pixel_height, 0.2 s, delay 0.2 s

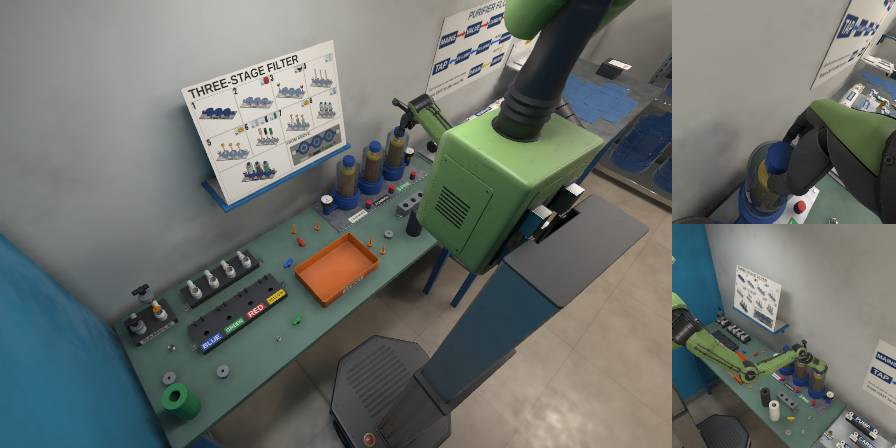R 280 787 1144, -28 95 14, 44 0 90, 30, tips 15 16 124, 15 78 125, 6 44 75, -10 40 67. Base. Camera 1010, 3 77 64, 100 -3 0

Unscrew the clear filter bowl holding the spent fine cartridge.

R400130222513516523487t500511500i500488500m500500499r500499500 B500500500
